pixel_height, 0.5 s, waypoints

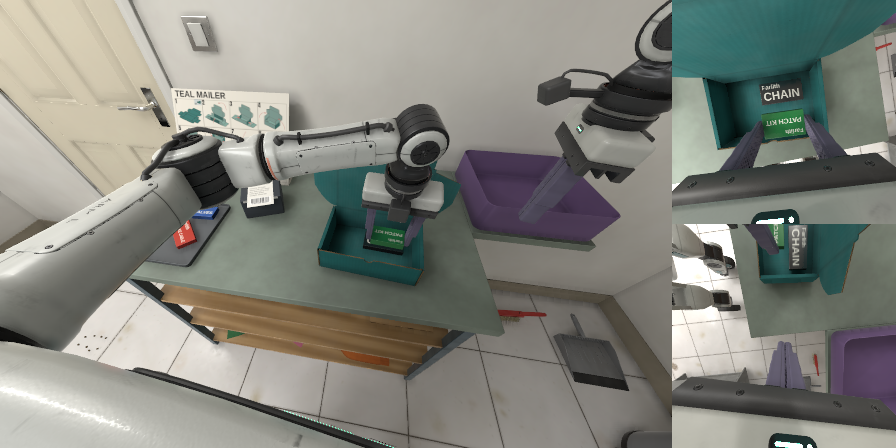R 353 285 291, 0 100 0, 40 0 92, 0. L 119 391 328, 4 98 17, 97 0 -24, 73. Base. Head 14 47. Camera 512, 0 73 68, 100 0 0

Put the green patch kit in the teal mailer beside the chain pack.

R529213226500500500505 L382253048500500500496 B500500500
